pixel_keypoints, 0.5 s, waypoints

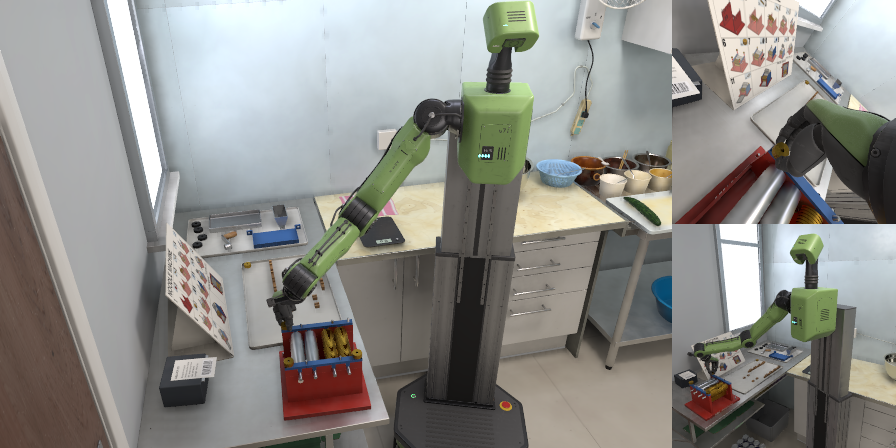R -139 276 1510, 5 89 46, -46 -39 80, 15, tips 11 31 124, 23 61 125, 7 60 125, -10 43 56. Base. Camera 1973, -3 -87 -49

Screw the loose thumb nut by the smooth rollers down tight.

R445593499450650503448644495t512530487i497484493m499486493r500500500 B500500500
